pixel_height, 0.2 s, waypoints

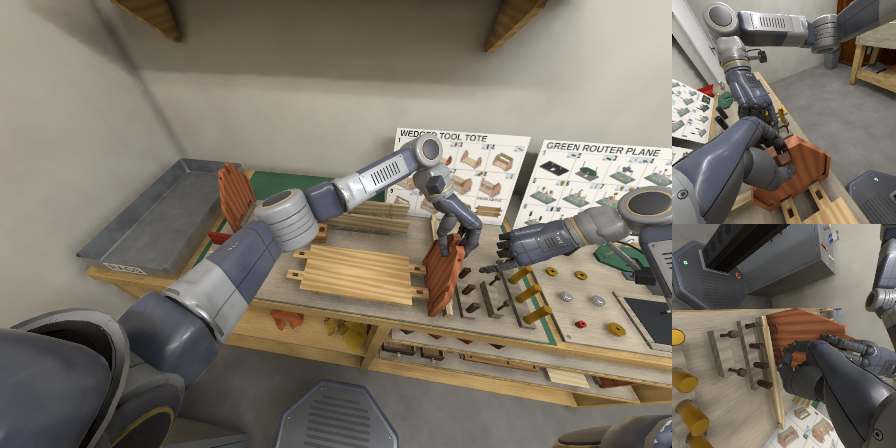R 409 469 307, -3 87 49, -93 15 -34, 0, tips 33 78 94, 29 110 121, 5 40 64, -10 37 59, -22 38 54. L 265 433 290, -7 91 -41, -96 5 26, 11, tips 15 -33 124, 20 -60 125, 4 -59 125, -12 -57 122, -28 -57 109. Base. Head 9 49. Camera 624, 0 75 66, 100 0 0

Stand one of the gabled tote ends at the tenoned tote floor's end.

R501254155t499500500i500500500m500500501r500500500l500500500 L450252188500500500489t501483495i500511496m500503499r500501500l500500500 B500500500
